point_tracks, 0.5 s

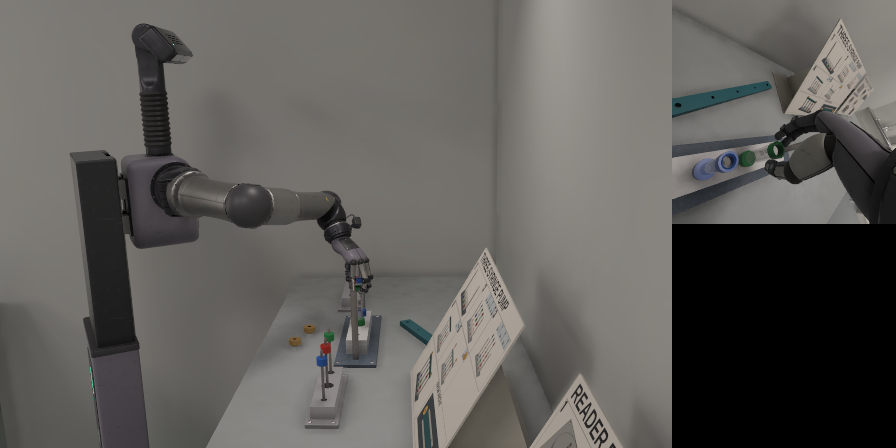R 50 142 1561, 4 97 22, 56 16 -81, 28, tips 10 19 104, 20 60 105, 5 60 104, -8 35 50. Base. Camera 604, -4 -98 -21
0: (354.9, 234.3, 1.534)
1: (350.8, 283.0, 1.580)
2: (363.0, 287.9, 1.541)
3: (0.010, 0.019, 0.104)
4: (0.020, 0.060, 0.105)
5: (0.005, 0.060, 0.104)
6: (-0.008, 0.035, 0.050)
base: (0.000, 0.000, 0.000)

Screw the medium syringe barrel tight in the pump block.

0: (353.7, 239.1, 1.520)
1: (347.7, 285.9, 1.576)
2: (366.5, 290.5, 1.546)
3: (0.012, 0.017, 0.105)
4: (0.020, 0.061, 0.105)
5: (0.005, 0.062, 0.105)
6: (-0.008, 0.034, 0.055)
